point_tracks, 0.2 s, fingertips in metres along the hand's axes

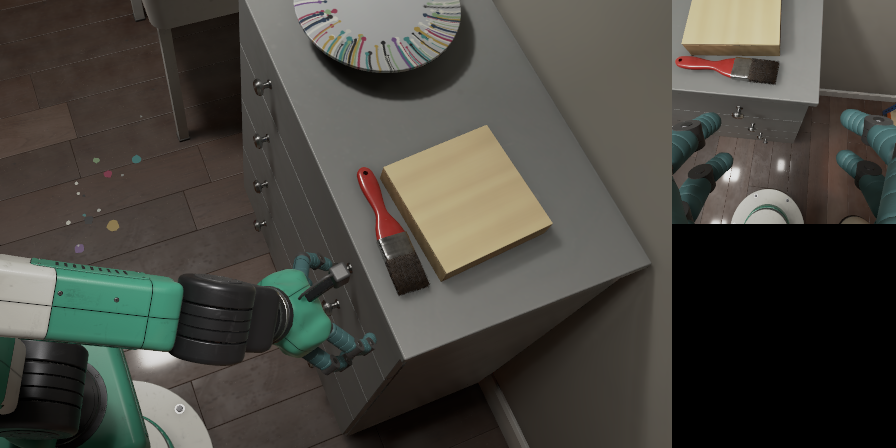R -1 107 870, 45 8 89, 49 81 -32, 92, tips 18 -56 147, 18 52 147, -18 52 147, -18 -52 147. Camera 1964, 10 -41 -90
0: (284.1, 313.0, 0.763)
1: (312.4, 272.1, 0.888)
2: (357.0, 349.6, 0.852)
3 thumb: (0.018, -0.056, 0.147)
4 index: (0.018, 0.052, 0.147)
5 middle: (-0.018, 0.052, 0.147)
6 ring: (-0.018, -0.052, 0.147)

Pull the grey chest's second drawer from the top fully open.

0: (275.5, 286.3, 0.812)
1: (310.1, 252.3, 0.931)
2: (345.9, 314.5, 0.901)
3 thumb: (0.018, -0.049, 0.147)
4 index: (0.018, 0.040, 0.147)
5 middle: (-0.018, 0.040, 0.147)
6 ring: (-0.018, -0.040, 0.147)
